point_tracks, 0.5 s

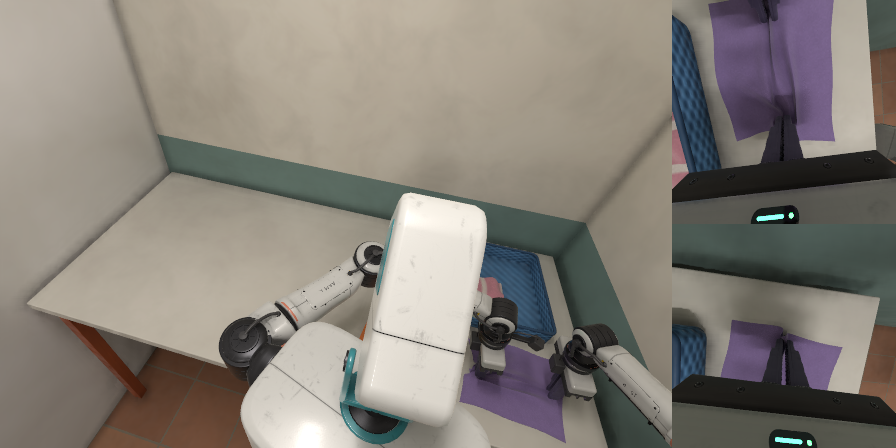R 564 435 864, 10 75 66, -26 66 -71, 6. L 386 392 891, 11 75 65, -26 65 -71, 2. Base. Camera 887, 7 -72 -69
0: (569.5, 369.8, 0.785)
1: (551.7, 386.0, 0.873)
2: (553.7, 396.3, 0.855)
10: (488.1, 346.8, 0.813)
11: (479.6, 373.7, 0.883)
12: (479.2, 365.6, 0.899)
base: (0.000, 0.000, 0.000)

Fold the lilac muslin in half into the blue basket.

0: (572.9, 366.7, 0.773)
1: (554.4, 382.0, 0.864)
2: (556.5, 392.8, 0.845)
10: (489.5, 343.6, 0.802)
11: (480.3, 370.0, 0.874)
12: (480.0, 361.4, 0.891)
